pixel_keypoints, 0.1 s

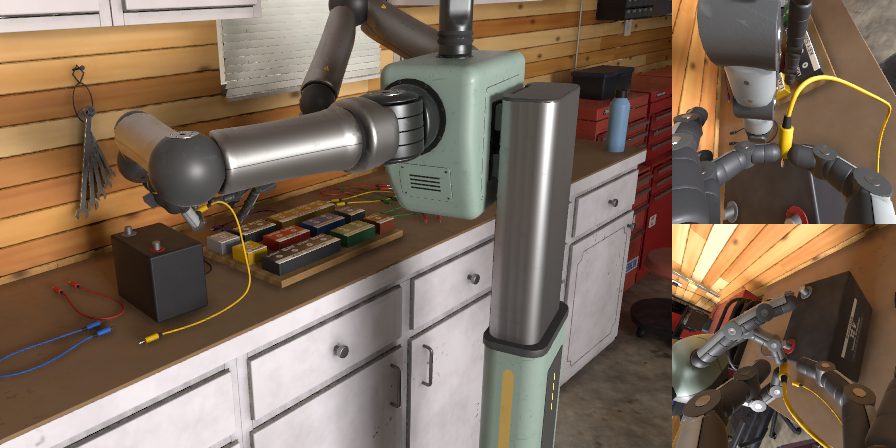R -259 -60 1397, -87 48 5, 26 37 89, 24, tips 0 -22 145, 23 103 129, 0 20 146, -23 103 129. L -285 -24 1393, 26 37 89, 42 79 -45, 5, tips 0 12 128, 23 -79 145, 0 -10 130, -23 -79 145. Base. Camera 658, -2 -94 -33

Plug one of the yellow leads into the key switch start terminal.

R425425496370459494380474498t500501500m500500500 L335445500364486501361476499t500492495i500500500m500515491r500500500 B500500500
